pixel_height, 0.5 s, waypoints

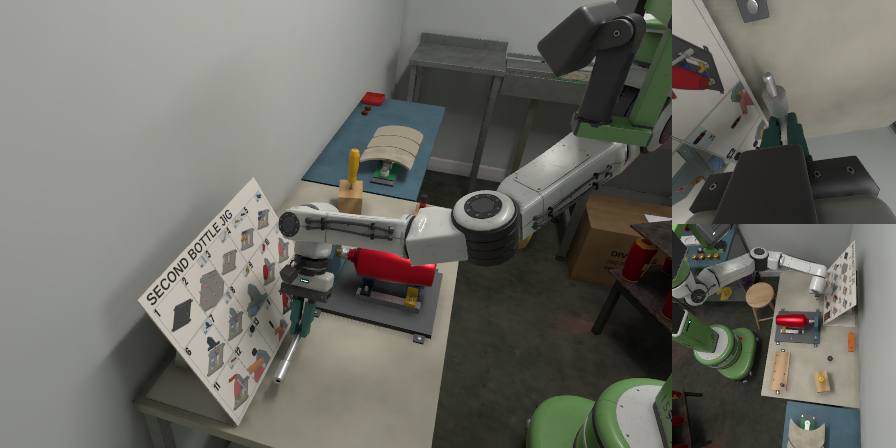R -41 733 683, -13 89 -43, 96 0 -28, 13. Base. Camera 797, 2 57 82, 100 -4 0

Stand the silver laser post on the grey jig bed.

R319232225558500483487 B500500500
